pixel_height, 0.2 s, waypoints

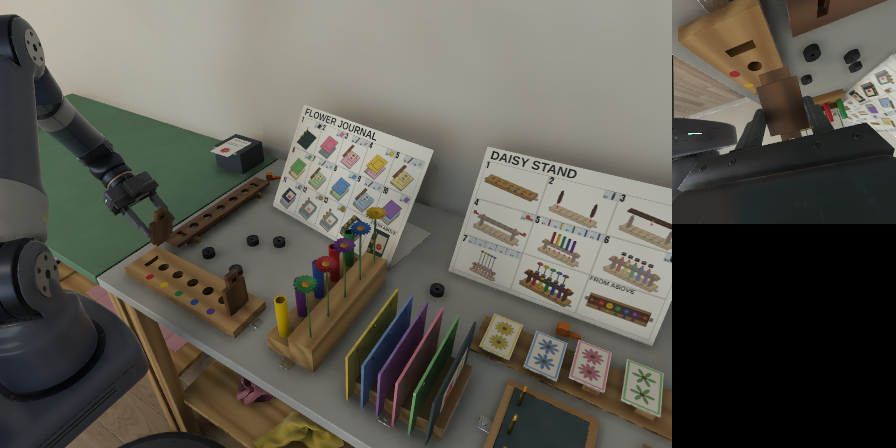R -428 607 822, 62 67 -40, 56 -2 83, 55. Base. Camera 727, -1 60 80, 100 2 0

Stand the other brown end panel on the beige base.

R149228112489499485490 B500500500
